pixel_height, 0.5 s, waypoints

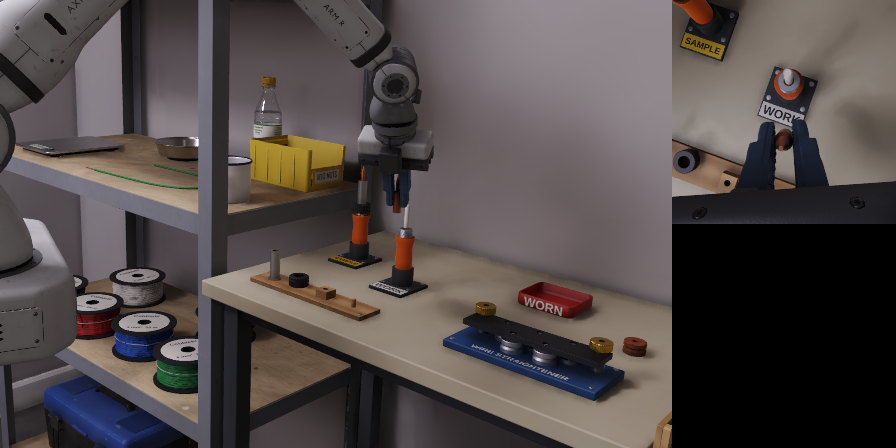R 114 278 1235, 12 91 39, 95 0 -30, 12. Base. Camera 449, 1 26 97, 100 -5 0

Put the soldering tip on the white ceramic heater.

R405185187501498499488
